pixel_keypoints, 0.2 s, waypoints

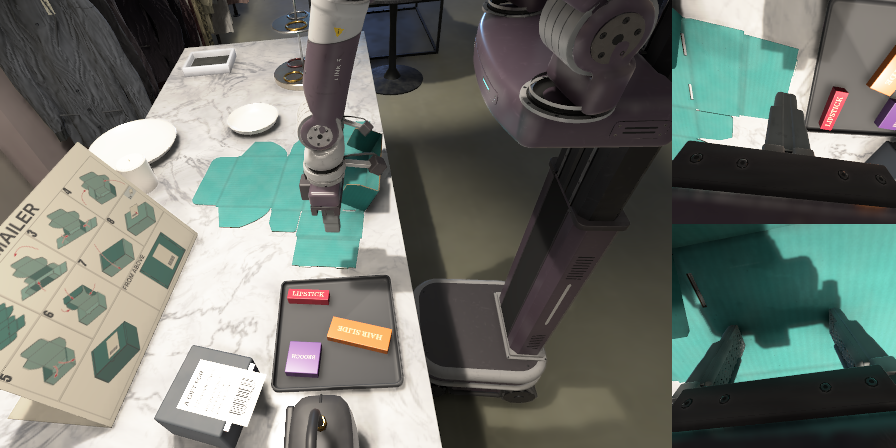R -3 -146 1030, 7 68 73, -9 73 -68, 92. L -7 2 752, 8 68 72, -9 73 -68, 0. Base. Camera 663, -8 -68 -73

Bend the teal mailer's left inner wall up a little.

R494360504501398504497439504 L480454524 B500500500
